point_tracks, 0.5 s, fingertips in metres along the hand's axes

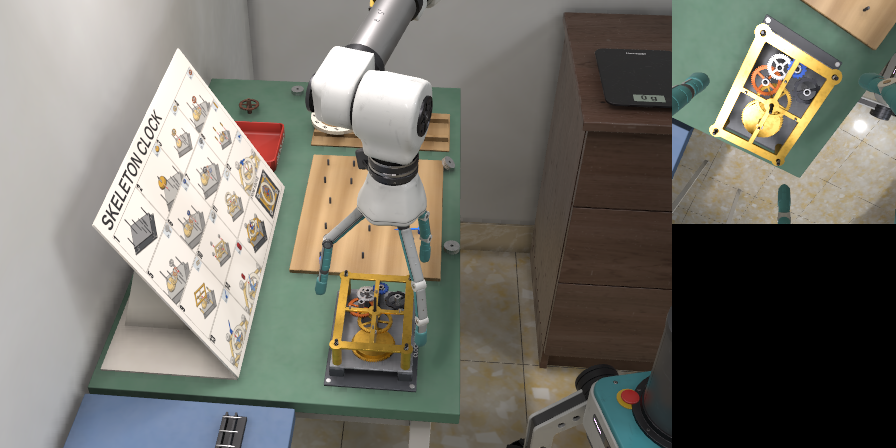R 70 92 1207, 1 76 65, 99 6 -9, 168, tips 0 -90 199, 78 46 199, -78 45 199. Base. Camera 946, -2 -76 -65
0: (389.9, 223.4, 1.130)
1: (317.7, 287.0, 1.216)
2: (457.9, 296.5, 1.199)
3 thumb: (0.000, -0.090, 0.199)
4 index: (0.078, 0.046, 0.199)
5 middle: (-0.078, 0.045, 0.199)
base: (0.000, 0.000, 0.000)

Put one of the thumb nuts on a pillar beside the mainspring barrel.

0: (387.5, 215.1, 1.136)
1: (318.8, 279.0, 1.222)
2: (452.4, 287.9, 1.206)
3 thumb: (0.000, -0.083, 0.199)
4 index: (0.073, 0.042, 0.199)
5 middle: (-0.073, 0.042, 0.199)
